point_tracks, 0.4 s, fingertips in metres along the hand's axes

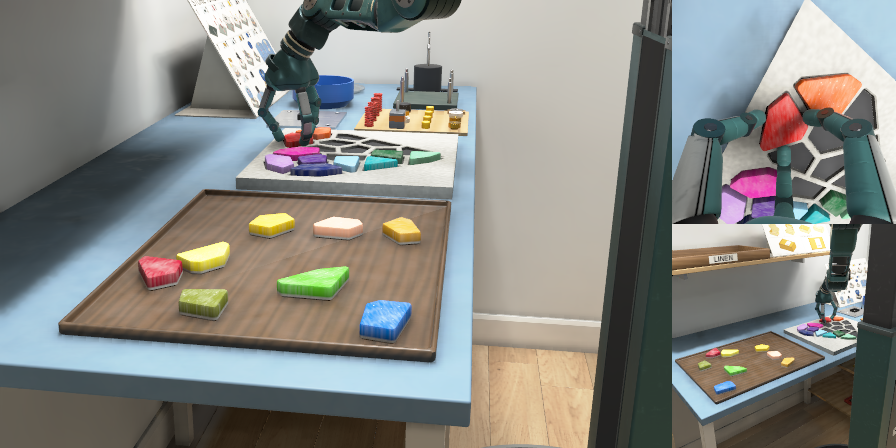R -73 -171 1617, 7 91 41, 99 -1 -14, 51, tips 0 -34 153, 30 17 152, -29 17 152. Base. Camera 395, 0 -95 -32
0: (290.5, 69.9, 1.568)
1: (277.7, 132.9, 1.622)
2: (314.8, 131.8, 1.612)
3 thumb: (0.000, -0.034, 0.153)
4 index: (0.030, 0.017, 0.152)
5 middle: (-0.029, 0.017, 0.152)
base: (0.000, 0.000, 0.000)

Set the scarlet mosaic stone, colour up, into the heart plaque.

0: (289.7, 64.9, 1.561)
1: (272.2, 128.5, 1.616)
2: (319.0, 127.0, 1.604)
3 thumb: (0.000, -0.044, 0.153)
4 index: (0.038, 0.022, 0.152)
5 middle: (-0.037, 0.022, 0.153)
